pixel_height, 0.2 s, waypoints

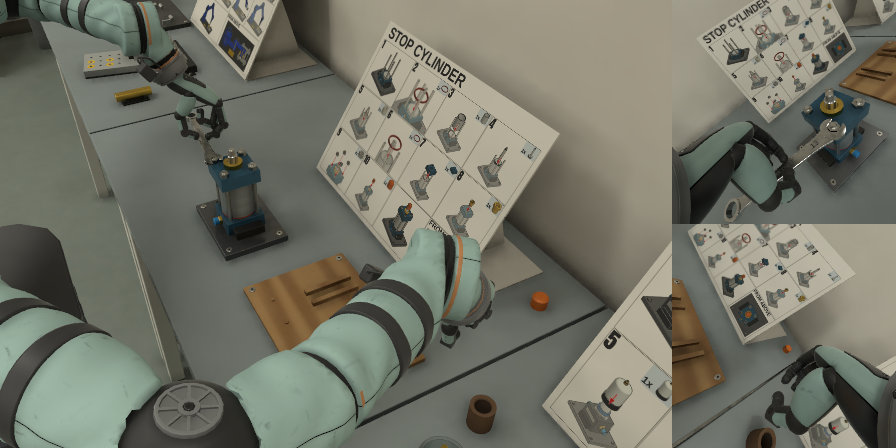R 148 579 495, 0 100 0, 67 0 74, 6, tips 15 26 91, 15 53 92, 6 36 62. L -227 564 907, -8 95 -30, -92 -19 -35, 3, tips 14 -27 90, 15 -48 92, 5 -37 52. Camera 687, 0 64 77, 100 0 0

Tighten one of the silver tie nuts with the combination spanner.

R462333108500500500501t500499500m500500500 L215138122500531500497t501494496i501504498m500500500
